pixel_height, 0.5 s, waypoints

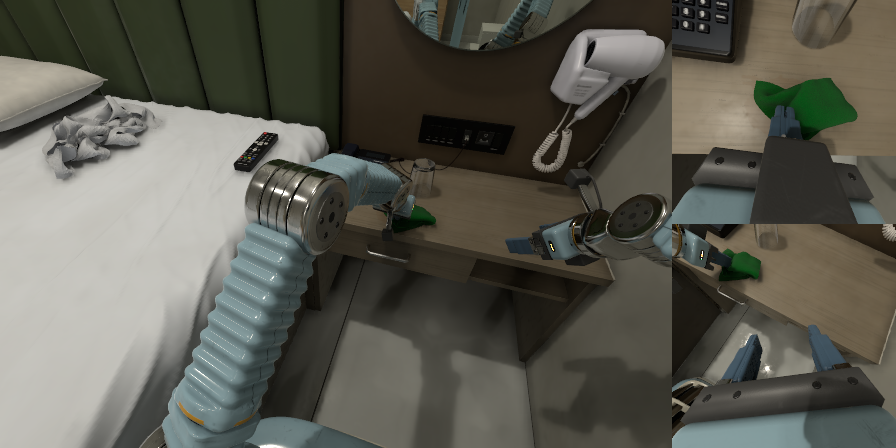R 373 434 425, -8 74 66, 93 -18 31, 66. L 163 568 653, 24 81 54, 91 1 -41, 2. Camera 592, 0 68 73, 100 0 0

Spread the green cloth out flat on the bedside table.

R530238158 L420216025500506499498
